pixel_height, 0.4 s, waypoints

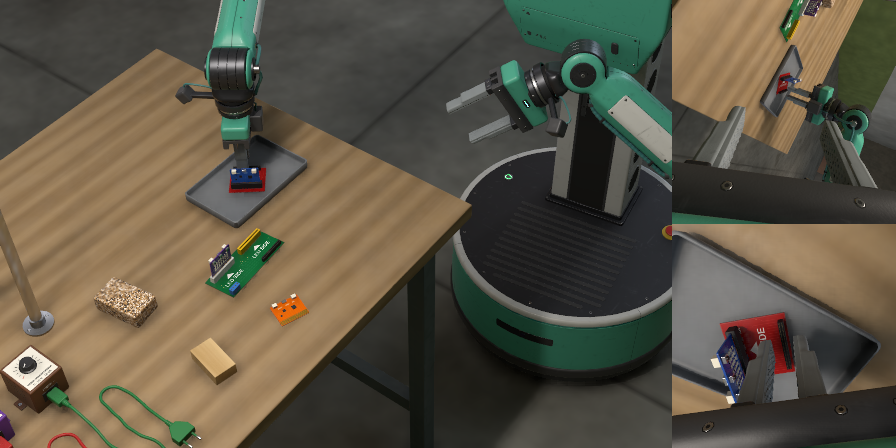R -252 1388 1507, -2 100 0, 0 0 100, 18. L 142 1216 1388, -87 50 0, -50 -87 -1, 68. Camera 1427, -4 72 69, 100 6 0

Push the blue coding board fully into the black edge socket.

R236125118500500500532 L464120210500500499500
